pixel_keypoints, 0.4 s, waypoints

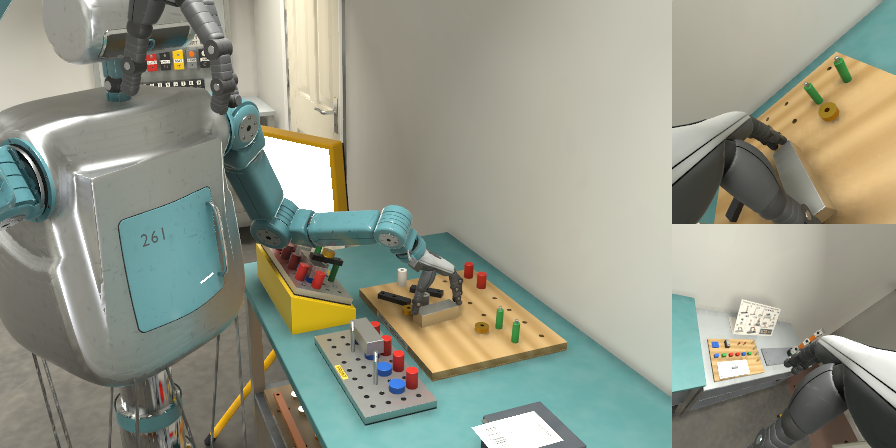R -140 -119 595, 2 93 37, 84 19 -51, 96, tips 15 -12 123, 21 106 124, 4 106 125. L 218 174 1479, 1 93 36, -89 18 -43, 96, tips 15 8 124, 24 -101 126, 7 -105 125. Base. Camera 767, -2 -93 -37

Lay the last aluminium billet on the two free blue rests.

R326109501295290501390307501 L601549503579632505617616500t500498501i500497499m500507500 B500500500
